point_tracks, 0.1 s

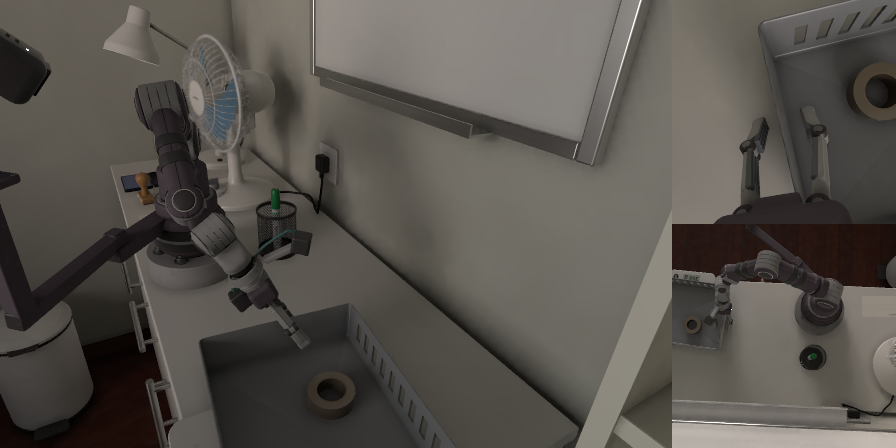R -58 149 628, 48 73 50, 39 33 -86, 36. Camera 475, 2 -89 -45
0: (245.2, 271.3, 0.569)
1: (288.1, 317.9, 0.652)
2: (300.2, 338.8, 0.604)

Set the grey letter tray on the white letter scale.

0: (245.2, 271.3, 0.569)
1: (287.9, 317.6, 0.653)
2: (300.4, 339.2, 0.604)
